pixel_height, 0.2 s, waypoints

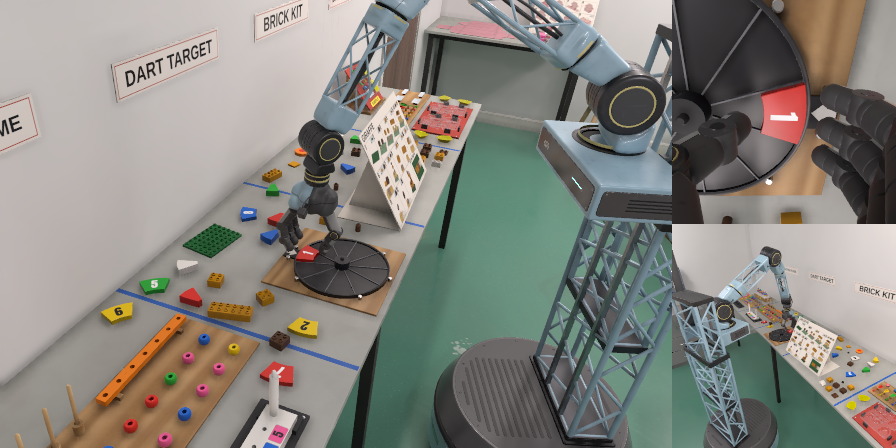R -21 771 1142, -6 100 1, -94 -7 33, 56, tips 0 -41 176, 30 38 178, 0 39 178, -30 38 178. Base. Camera 826, 3 53 85, 100 -6 0

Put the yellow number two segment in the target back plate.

R308243074500475498501t500500500i500500500m500501500r500501500 B500500500
